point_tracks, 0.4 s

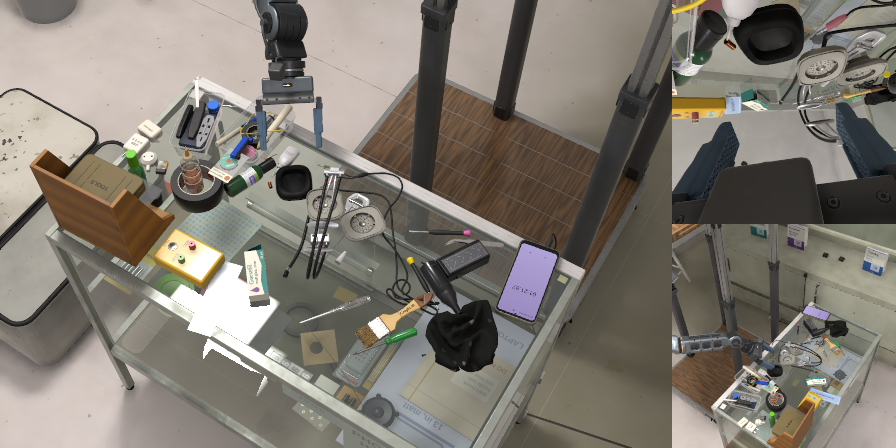R -85 -155 1750, 5 99 13, 100 -5 1, 94. Camera 1495, -2 -55 -84
0: (286.6, 77.8, 1.734)
1: (260.2, 143.1, 1.749)
2: (320.1, 140.1, 1.751)

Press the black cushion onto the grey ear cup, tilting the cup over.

0: (286.4, 92.1, 1.758)
1: (261.6, 157.0, 1.772)
2: (320.7, 152.8, 1.775)
